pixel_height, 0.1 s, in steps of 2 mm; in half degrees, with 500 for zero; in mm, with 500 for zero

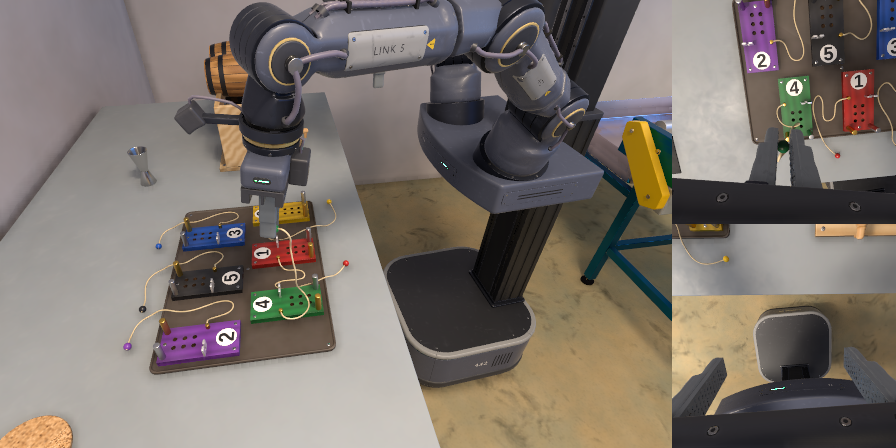R 69 288 853, 0 100 0, -22 0 98, 110. L -92 334 404, -14 99 1, 4 -1 100, 10. Camera 1391, -1 64 77, 100 1 0

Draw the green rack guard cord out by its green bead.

R369070552500500500500 L286233525500500497490
